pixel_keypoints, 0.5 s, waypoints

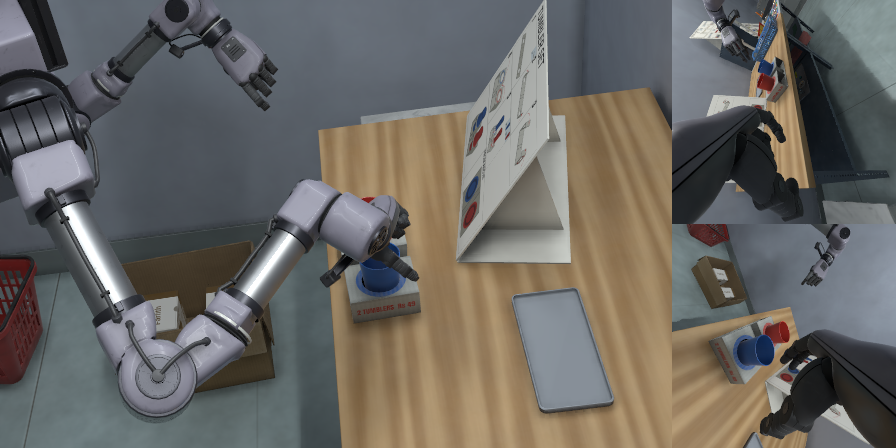R 95 46 1584, 59 48 65, -34 -59 73, 77, tips 15 0 124, 25 92 126, 5 93 126, -11 40 66, -27 38 59. L -140 -248 2031, 50 50 71, -46 -55 70, 33, tips 16 -14 111, 24 -79 112, 5 -43 74, -11 -40 66, -27 -38 59. Base. Camera 1253, -12 -75 -66

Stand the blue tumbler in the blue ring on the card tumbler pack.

R519491495577578495552518495t500500500i500500500m500500500r500500500l500500500 L392252500422299500433318500t500500500i500500501m500500500r500500500l500500499 B500500500
